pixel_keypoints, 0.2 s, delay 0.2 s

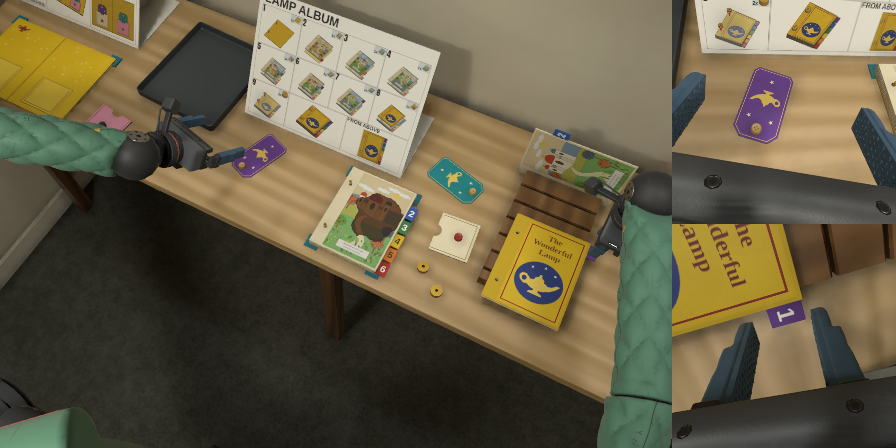R 526 37 1216, -3 40 92, 52 -77 35, 40. L -240 -179 1245, 57 -27 77, 74 59 -33, 110. Base. Camera 1193, -3 -46 -89

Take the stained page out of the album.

R778506474735524491758495477 L337384499 B500500500
